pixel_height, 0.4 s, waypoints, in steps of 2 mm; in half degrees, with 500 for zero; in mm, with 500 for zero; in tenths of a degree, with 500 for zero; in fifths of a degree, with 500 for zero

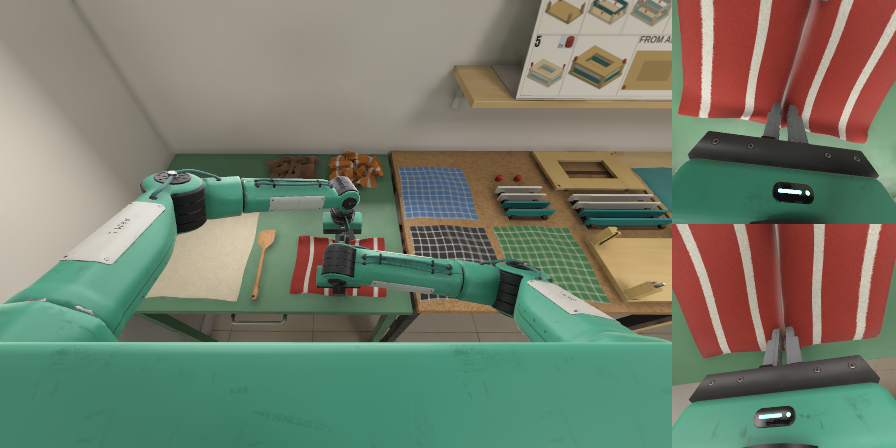R 8 711 277, 0 99 15, 100 0 -1, 7. L 18 711 417, 0 99 -14, -100 0 1, 11. Base. Head 0 55. Camera 1506, 0 82 57, 100 0 0

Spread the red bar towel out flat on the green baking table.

R338285396500500500497 L341243396499500500493 B500500500
